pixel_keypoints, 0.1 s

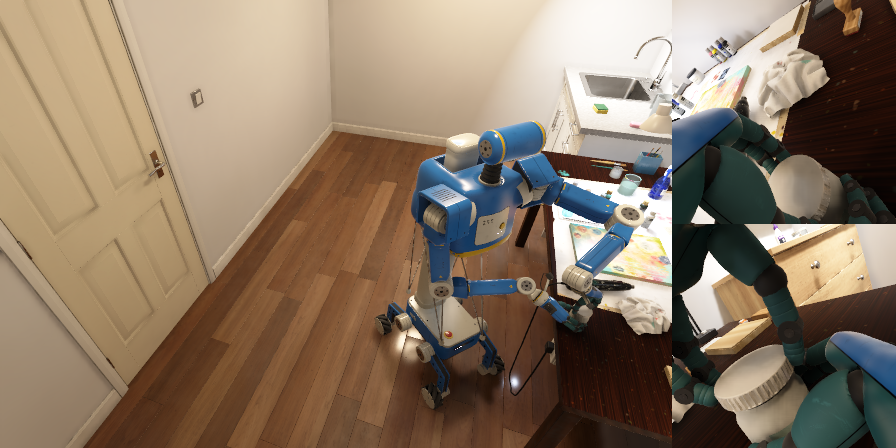R 929 360 1472, 93 30 22, -3 65 -76, 56, tips 16 11 124, 21 82 125, 4 83 125. L 926 318 1438, 2 76 65, -95 22 -22, 57, tips 15 -11 125, 21 -83 126, 4 -82 125. Base. Camera 1272, -2 -76 -65

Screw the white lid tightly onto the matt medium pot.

R714626500736628496743649504t502523496i499484498m500491498 L757595502737630503750623500t501476497i499516498m500508499 B500500500
